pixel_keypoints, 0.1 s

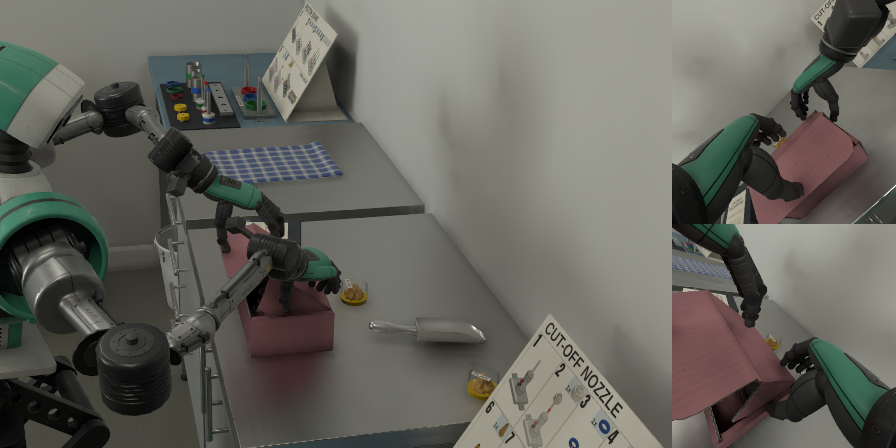R -61 122 1771, -9 70 70, 65 -49 58, 58, tips 15 10 125, 21 81 125, 4 84 125, -13 85 121, -28 87 109. L -154 34 1809, 16 87 46, -99 14 6, 76, tips 15 -2 124, 21 -92 126, 4 -92 125, -13 -93 122, -28 -93 107. Base. Camera 1851, 4 -90 -43

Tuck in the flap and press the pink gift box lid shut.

R487544509457628505490597509t500500500i500503500m500500500r500500500l500500500 L401444501391537501439527501t500500500i499500500m500500500r500500500l500501500 B500500500
